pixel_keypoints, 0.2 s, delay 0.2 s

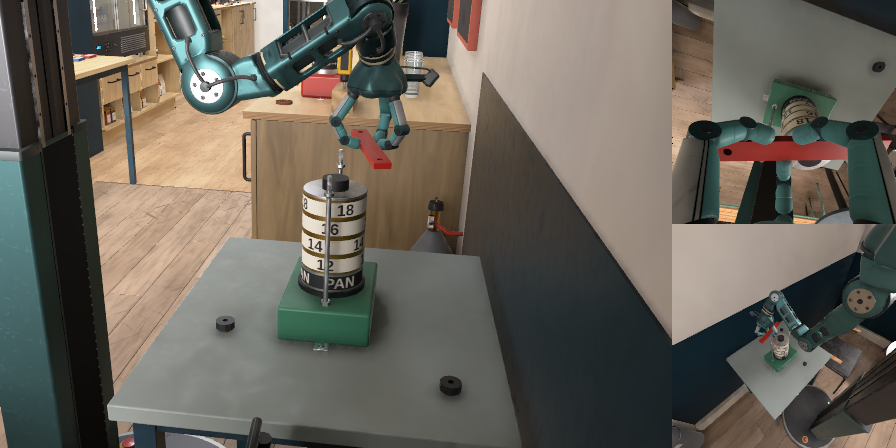R 64 -127 1099, -3 93 37, -35 34 -87, 30, tips 0 -20 133, 17 10 133, -26 15 136. Base. Camera 561, 4 -93 -36

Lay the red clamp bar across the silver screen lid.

R512282464515390457502396472t500505496i491495493m517490491 B500500500
